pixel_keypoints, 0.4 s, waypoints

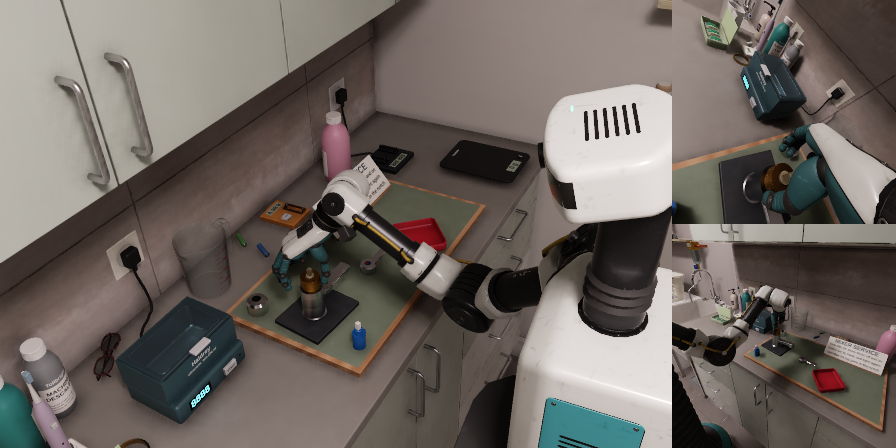R -65 116 1376, 7 81 58, -99 13 -7, 59, tips 18 8 125, 24 82 125, 7 82 125, -10 40 66, -21 39 60. Base. Camera 1022, -7 -81 -59

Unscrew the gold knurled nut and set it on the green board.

R468510506491575505456582506t497504500i500500500m500500500r500500500l500500500 B500500500
